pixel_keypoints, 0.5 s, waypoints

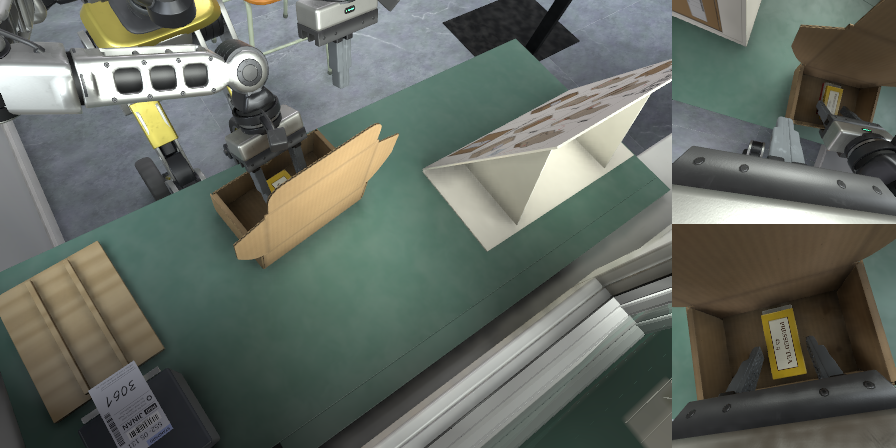R -85 -63 705, 21 71 67, -76 55 -35, 60. L 7 -227 653, 5 68 73, -75 50 -42, 0. Base. Camera 663, 11 -42 -90

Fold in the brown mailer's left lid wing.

R411230236468339280410373296 L549166450524301439536296450 B500500500
